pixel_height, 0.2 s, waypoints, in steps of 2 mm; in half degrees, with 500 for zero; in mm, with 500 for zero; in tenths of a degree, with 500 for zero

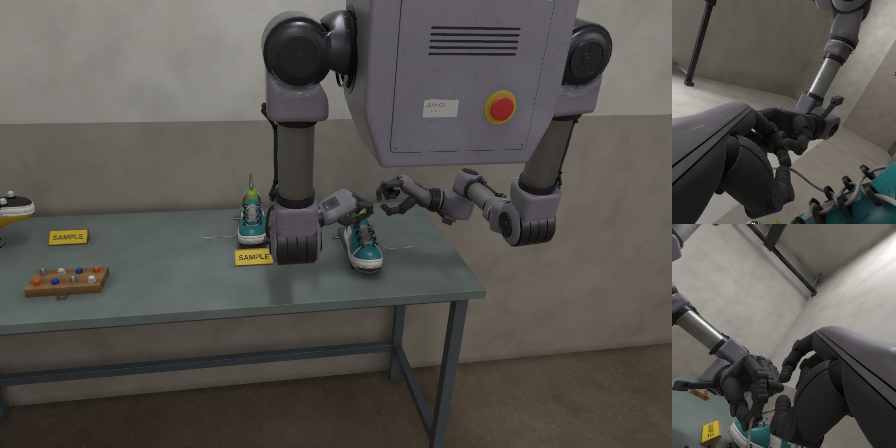R 125 515 1202, -89 45 -2, -45 -89 1, 5, tips 15 32 108, 22 61 109, 5 43 74, -11 40 66, -27 37 59. L 100 550 1203, 73 43 53, -56 83 10, 0, tips 15 -39 109, 21 -50 110, 5 -45 65, -12 -42 58, -28 -40 52. Base. Camera 1496, 1 43 90, 100 -3 0

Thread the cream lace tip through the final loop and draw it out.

R378205492497504493501t500500500i500500500m500500499r500500500l500500500 L366216471483499504500t502495497i500505497m500500501r500500500l500500500 B500500500
